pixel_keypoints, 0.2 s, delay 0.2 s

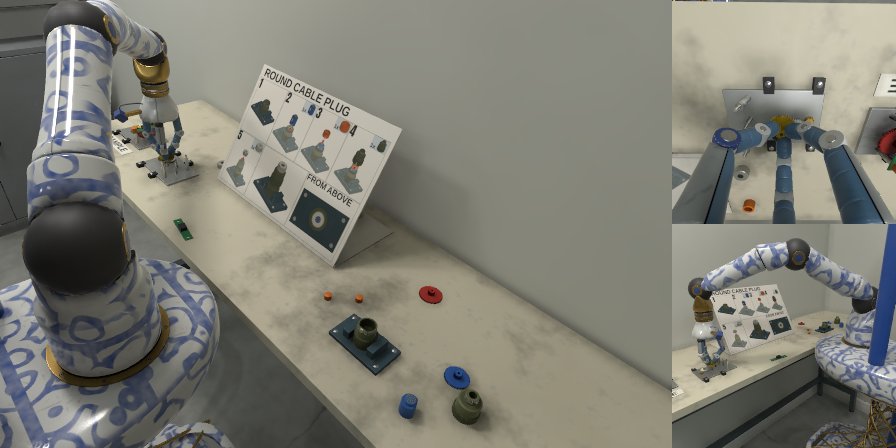R -429 -184 1119, -9 79 60, -25 -60 76, 8, tips 0 -15 146, 8 5 146, -9 5 146. Base. Camera 612, 9 -79 -60

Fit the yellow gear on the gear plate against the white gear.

R323326504329396507330390501t500503499i498498499m503498499 B500500500
